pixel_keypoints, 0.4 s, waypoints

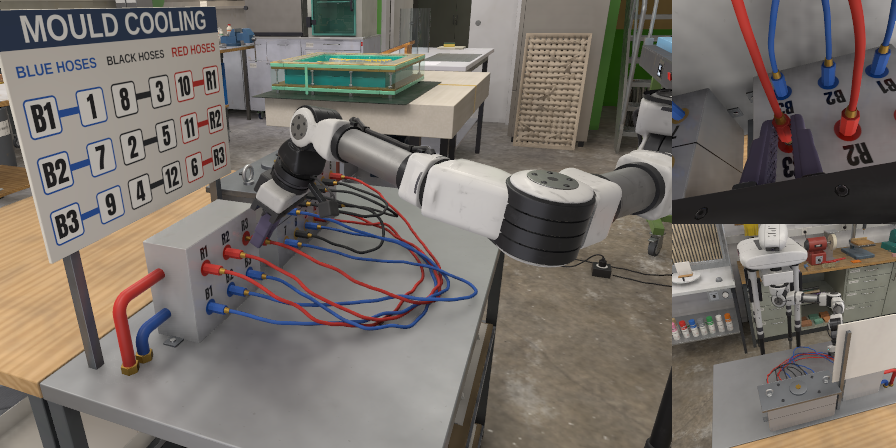R -128 22 909, -44 74 51, -38 36 -85, 14. Base. Camera 489, -2 -92 -38

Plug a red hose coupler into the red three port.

R447436505422513498416519511 B500500500
